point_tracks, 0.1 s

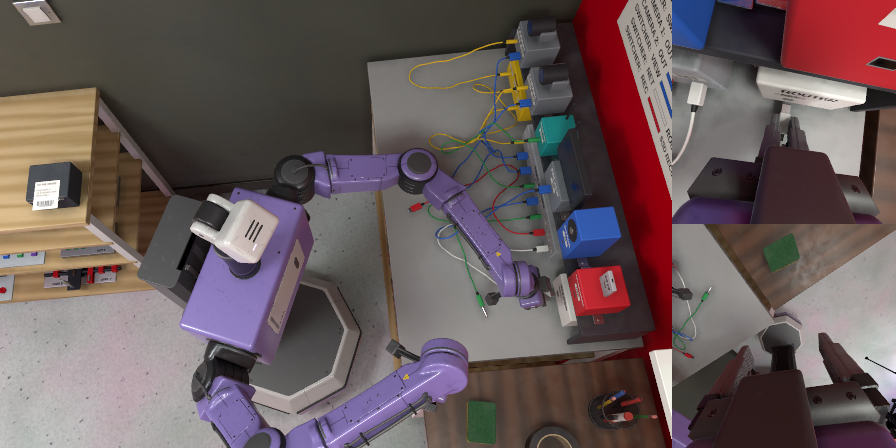R 192 309 1177, 7 36 93, -31 90 -32, 94. L 519 176 1494, 58 25 77, 8 93 -36, 14. Base. Camera 1528, -7 -35 -93
0: (437.7, 371.8, 1.065)
1: (439.3, 351.4, 1.195)
2: (424.5, 407.9, 1.159)
10: (525.5, 284.8, 1.401)
11: (542.7, 299.6, 1.488)
12: (540.0, 286.5, 1.500)
base: (0.000, 0.000, 0.000)

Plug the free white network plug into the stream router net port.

10: (529.0, 284.5, 1.401)
11: (545.2, 296.8, 1.490)
12: (543.6, 289.1, 1.498)
